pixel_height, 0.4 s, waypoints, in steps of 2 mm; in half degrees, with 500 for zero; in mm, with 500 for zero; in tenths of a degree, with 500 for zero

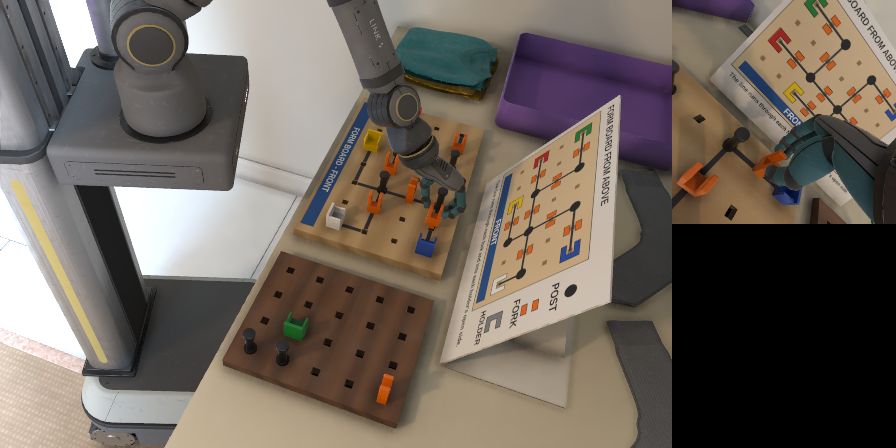R 220 736 684, -1 100 0, 93 1 -37, 20, tips 13 22 104, 17 53 105, 3 54 105. Base. Camera 1573, 4 76 65, 100 -6 0

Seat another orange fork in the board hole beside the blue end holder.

R437210413500500500485t501510497i500493498m500498499 B500500500
